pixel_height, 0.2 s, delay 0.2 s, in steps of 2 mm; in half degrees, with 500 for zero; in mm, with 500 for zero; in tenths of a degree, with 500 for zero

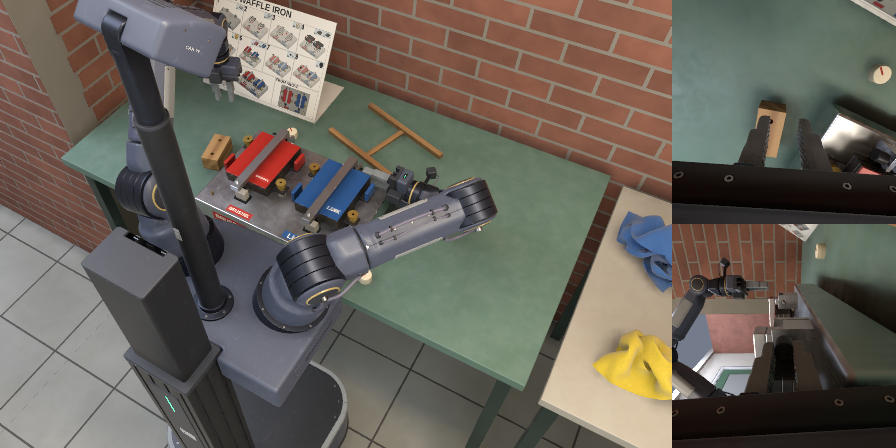R 67 1174 1077, -87 0 49, 4 100 7, 18. L -324 1107 1319, 0 100 0, 99 0 -17, 28. Base. Camera 2096, -1 79 61, 100 1 0

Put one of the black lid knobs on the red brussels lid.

R366173461500500500510 L224095494500500500500 B500500500
